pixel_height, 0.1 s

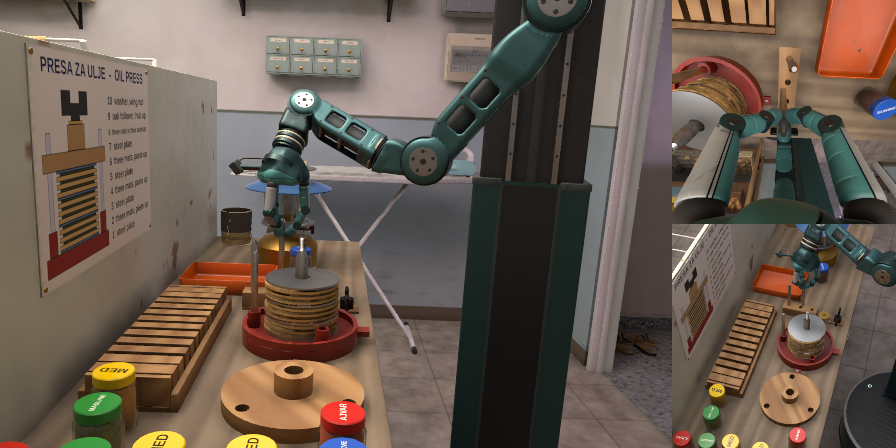R -97 236 1108, -1 100 1, 46 -1 89, 5, tips 0 -11 151, 9 5 152, -9 5 152. Base. Camera 374, 1 20 98, 100 -4 0

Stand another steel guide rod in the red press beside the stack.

R299226149501501499532t500529479i464479465m536479466 B500500500
